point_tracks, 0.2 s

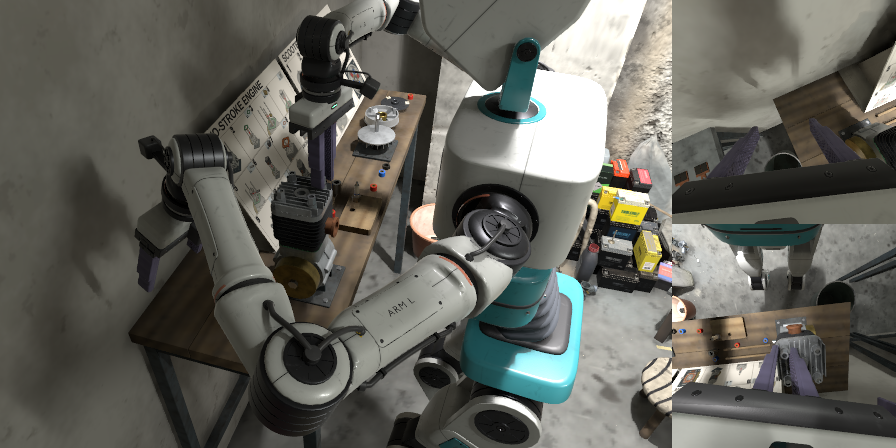R -25 -87 980, -1 76 65, -52 55 -65, 21. L -262 61 845, -36 54 76, 54 -54 64, 93. Base. Camera 824, 0 -76 -65
0: (321.0, 118.2, 0.902)
1: (327.4, 170.7, 0.993)
2: (315.4, 181.6, 0.966)
10: (180.6, 220.3, 0.753)
11: (195.6, 241.5, 0.881)
12: (143.0, 283.4, 0.809)
base: (0.000, 0.000, 0.000)

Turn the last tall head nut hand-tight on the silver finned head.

0: (320.4, 118.3, 0.901)
1: (323.1, 169.8, 0.995)
2: (319.9, 182.6, 0.964)
